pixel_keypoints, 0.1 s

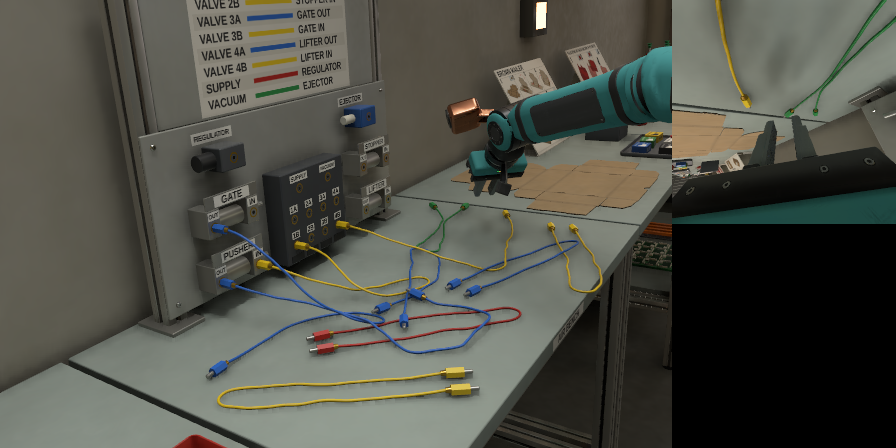R 328 -76 1415, -5 50 87, -99 10 -12, 23. Camera 472, -7 -95 -31

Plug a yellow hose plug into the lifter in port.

R676405519677448517657450522
